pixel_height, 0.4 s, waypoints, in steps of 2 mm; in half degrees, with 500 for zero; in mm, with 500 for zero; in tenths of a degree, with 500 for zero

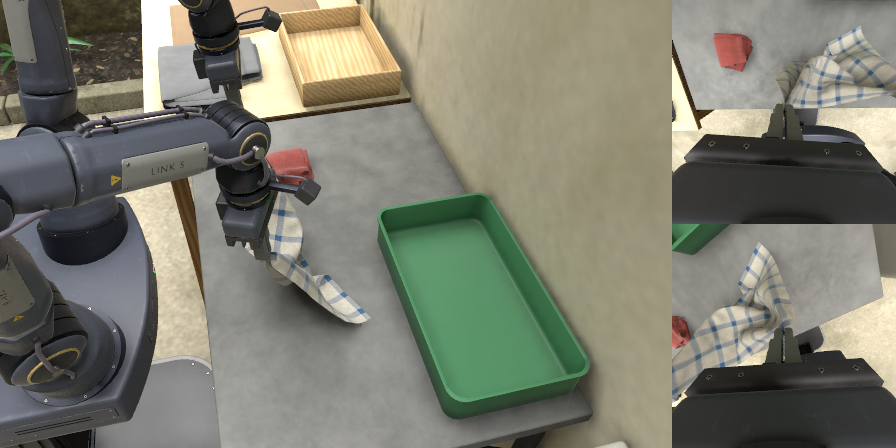R -108 657 568, 6 100 5, -17 5 -98, 3. L -165 581 815, 10 99 1, 14 0 -99, 3. Base. Camera 1714, 0 73 69, 100 0 0

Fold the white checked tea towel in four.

R226255561496469500498 L200099569499493505503
